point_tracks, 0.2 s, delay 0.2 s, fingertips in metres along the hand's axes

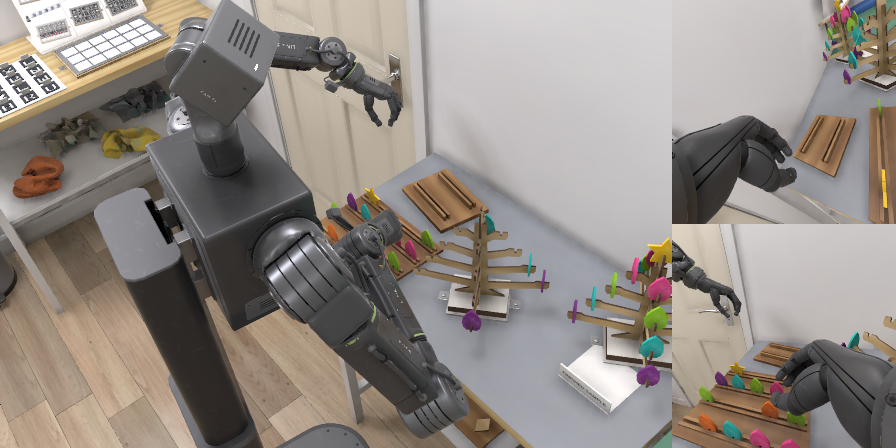R 76 4 1424, -21 10 97, 83 -50 23, 14, tips 11 28 104, 17 54 105, 3 55 105, -10 61 102, -23 63 92. L 112 -239 1626, 21 82 53, -97 10 23, 14, tips 10 -28 104, 18 -55 105, 3 -54 105, -10 -61 102, -23 -63 92. Base. Camera 1139, -13 -72 -69
0: (388.5, 218.5, 1.307)
1: (365.0, 229.0, 1.420)
2: (378.8, 220.6, 1.428)
3 thumb: (0.011, 0.028, 0.104)
4 index: (0.017, 0.054, 0.105)
5 middle: (0.003, 0.055, 0.105)
6 ring: (-0.010, 0.061, 0.102)
7 little: (-0.023, 0.063, 0.092)
10: (373.6, 72.7, 1.563)
11: (375.8, 121.8, 1.630)
12: (390.0, 119.9, 1.622)
13 thumb: (0.010, -0.028, 0.104)
14 index: (0.018, -0.055, 0.105)
15 middle: (0.003, -0.054, 0.105)
16 ring: (-0.010, -0.061, 0.102)
17 little: (-0.023, -0.063, 0.092)
base: (0.000, 0.000, 0.000)

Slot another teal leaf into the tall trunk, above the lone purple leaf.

0: (366.6, 232.5, 1.353)
1: (346.6, 241.1, 1.467)
2: (360.5, 233.2, 1.474)
10: (373.6, 72.8, 1.563)
11: (375.8, 121.8, 1.630)
12: (390.0, 119.9, 1.622)
16 ring: (-0.010, -0.062, 0.102)
17 little: (-0.023, -0.064, 0.092)
